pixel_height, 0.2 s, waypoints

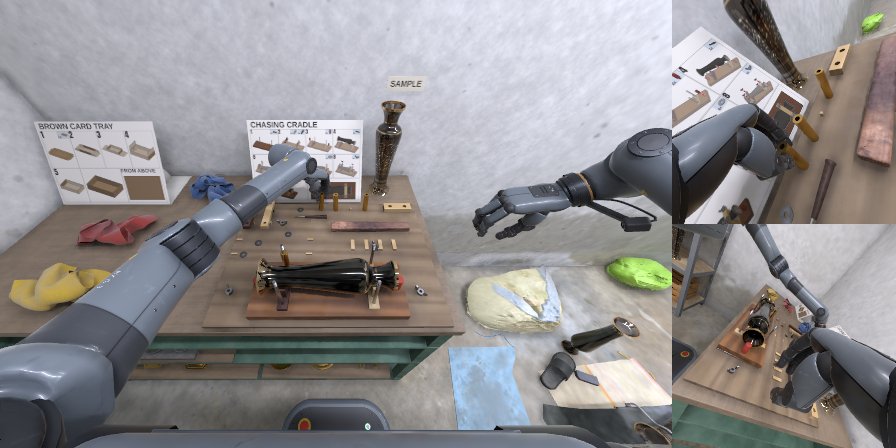R 352 382 332, -23 97 4, -96 -23 17, 30, tips 16 24 123, 26 71 124, 6 70 125, -13 40 67. L -56 523 624, 3 100 -1, -64 1 -77, 4, tips 16 -36 123, 25 -63 125, 6 -51 123, -13 -40 60. Base. Head 0 47. Camera 601, 0 73 68, 100 0 0

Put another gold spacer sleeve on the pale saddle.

R491231219500500500499t500500500i500500500m500500500r500500500 L319191097500500500496t503485495i499512496m500504498r500499498
